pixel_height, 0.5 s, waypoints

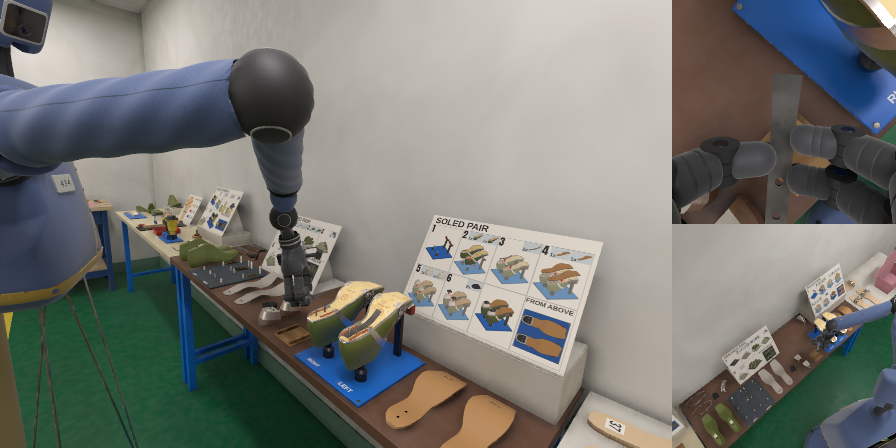R -81 412 918, 22 97 14, -19 18 -97, 8, tips 0 -17 158, 15 13 159, -15 13 159. Base. Camera 537, 1 19 98, 100 -3 0

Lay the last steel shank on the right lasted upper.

R317290176485426489496t500502499i500498499m500498499 B500500500
